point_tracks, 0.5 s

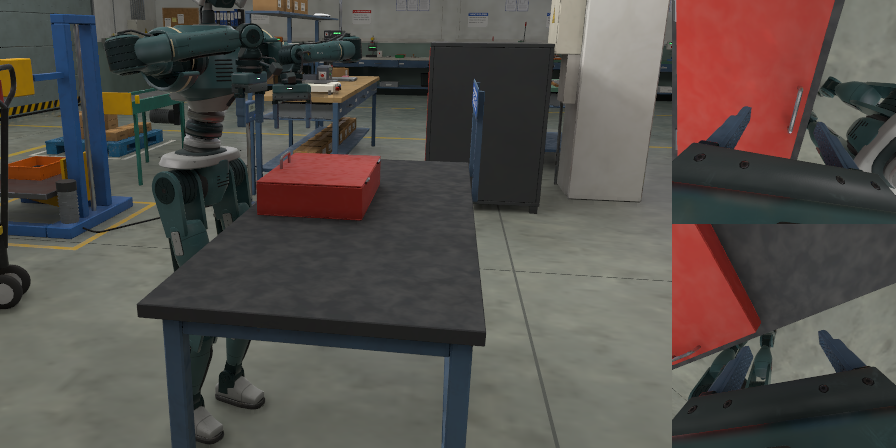R -220 -268 1683, -1 96 28, -33 26 -91, 92. L -134 -306 2005, 1 99 10, -98 -1 18, 88. Base. Camera 503, 1 -96 -28
0: (248.7, 71.5, 1.650)
1: (259.2, 116.7, 1.734)
2: (239.8, 121.7, 1.632)
10: (290.7, 83.9, 1.993)
11: (274.3, 123.9, 2.015)
12: (308.4, 123.3, 1.996)
base: (0.000, 0.000, 0.000)

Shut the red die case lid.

0: (247.1, 71.7, 1.640)
1: (259.2, 116.9, 1.732)
2: (236.4, 122.6, 1.614)
10: (298.5, 65.5, 1.961)
11: (277.7, 105.5, 1.998)
12: (319.3, 106.5, 1.976)
